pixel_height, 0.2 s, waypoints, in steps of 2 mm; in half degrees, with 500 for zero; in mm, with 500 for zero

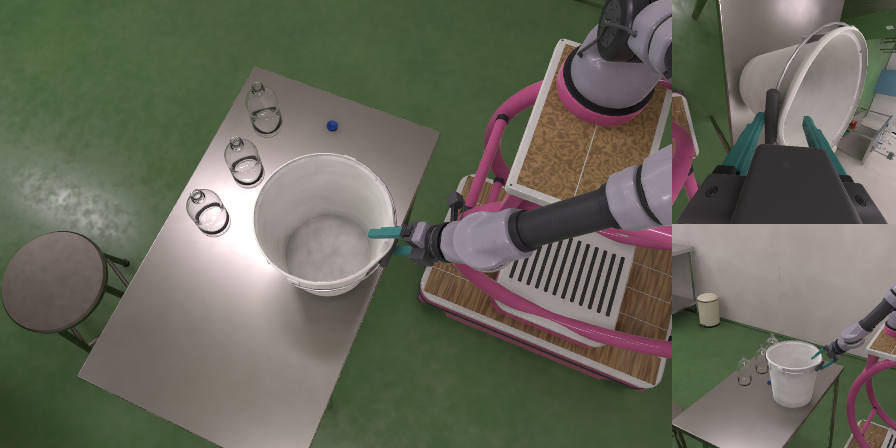R 70 1014 332, -59 76 26, -70 -65 30, 56. Camera 1971, -3 94 34, 100 3 0

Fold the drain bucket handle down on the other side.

R384243473500500500499
